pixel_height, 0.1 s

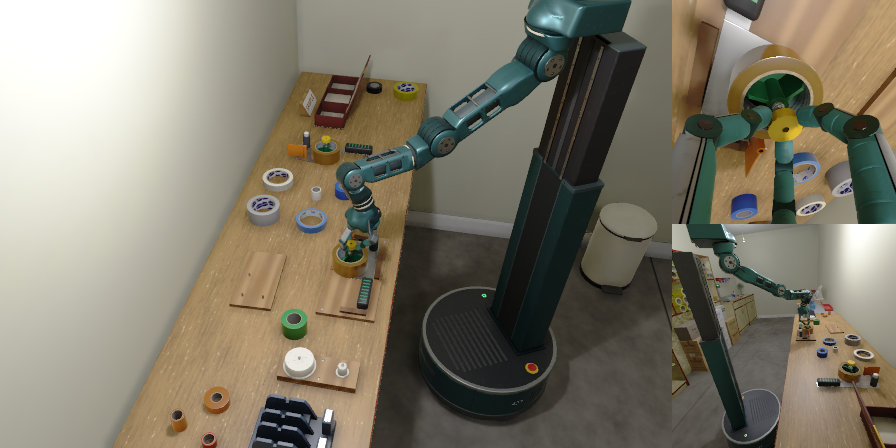R 56 1184 1270, -25 97 7, -94 -26 24, 26, tips 0 -21 152, 18 11 151, -18 10 152. Base. Camera 1290, 1 66 75, 100 -1 0

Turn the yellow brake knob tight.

R350243107500558501485t500512495i487492493m514492492 B500500500
